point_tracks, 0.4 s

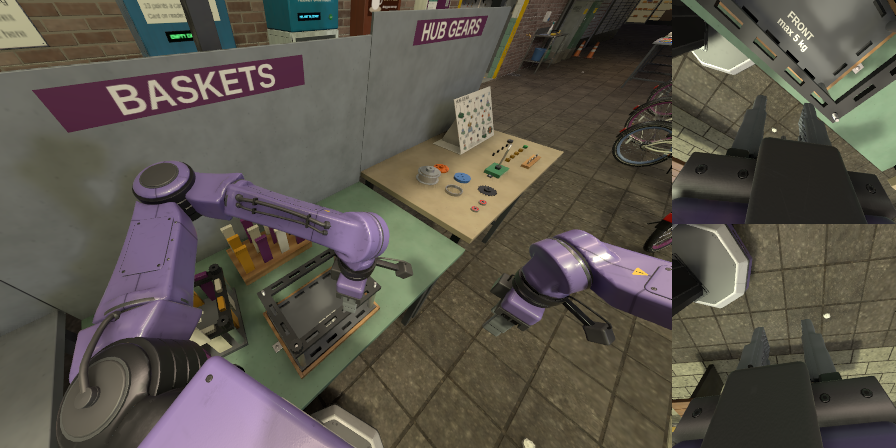R 339 202 472, 0 71 70, 72 -49 50, 38. L 38 167 509, 0 71 71, 32 -67 67, 38. Base. Camera 1510, 0 -71 -71
0: (530.7, 290.6, 0.388)
1: (490.5, 328.8, 0.458)
2: (500.4, 309.5, 0.487)
10: (355.0, 266.4, 0.424)
11: (355.0, 285.6, 0.528)
12: (348.1, 308.4, 0.489)
base: (0.000, 0.000, 0.000)

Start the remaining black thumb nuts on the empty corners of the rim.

0: (530.9, 290.8, 0.387)
1: (490.6, 329.0, 0.458)
2: (500.5, 309.7, 0.486)
10: (354.8, 266.7, 0.423)
11: (354.8, 285.8, 0.528)
12: (347.8, 308.6, 0.489)
base: (-0.006, -0.001, 0.224)
